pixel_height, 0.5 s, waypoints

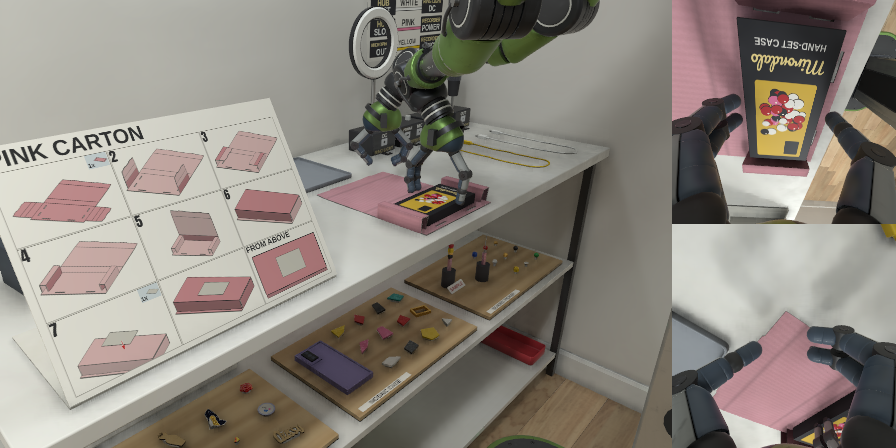R 111 401 1269, 3 100 0, 100 -3 1, 44, tips 0 -31 129, 12 30 130, -12 30 130. L 206 389 1053, -3 100 -3, 73 0 -69, 93, tips 0 56 145, 12 -54 147, -12 -54 147. Base. Camera 429, 0 40 92, 100 0 0

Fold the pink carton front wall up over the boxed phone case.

R381167021500499496501t500500500i500500500m500500500 L460202034511502506507t500503500i500496500m500496500 B500500500
